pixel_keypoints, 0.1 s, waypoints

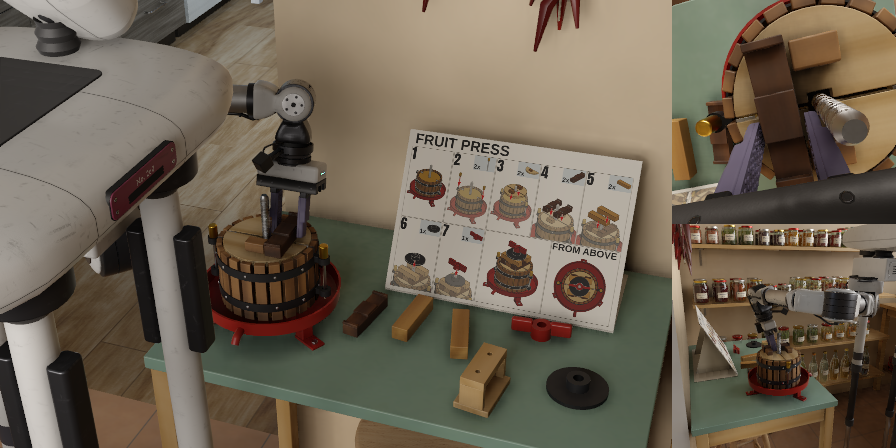R -81 6 1818, -6 95 30, -93 -16 32, 36. Base. Camera 1113, -3 -86 -51

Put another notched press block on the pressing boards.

R455380492466485491437478492 B500500500
